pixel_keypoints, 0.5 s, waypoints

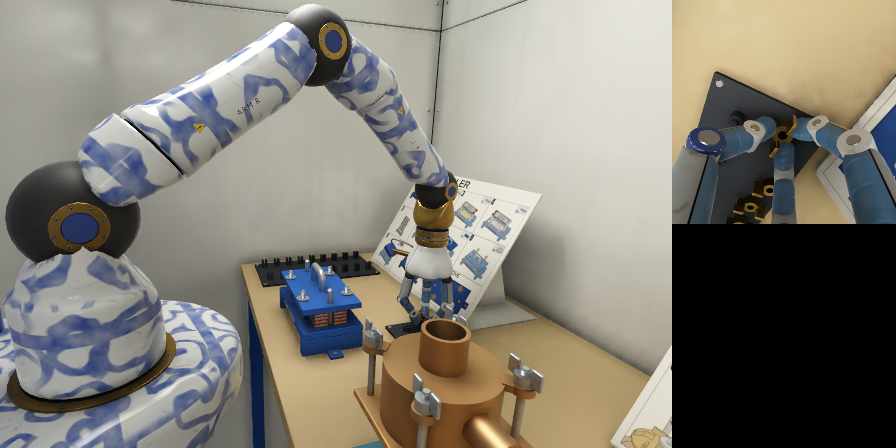R 172 180 750, -3 97 25, 96 -4 27, 13, tips 0 -16 147, 12 8 146, -11 7 146. Base. Camera 1232, 2 -97 -25

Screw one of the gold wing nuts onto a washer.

R574495485566588483572584489t500505498i493495496m507496496 B500500500
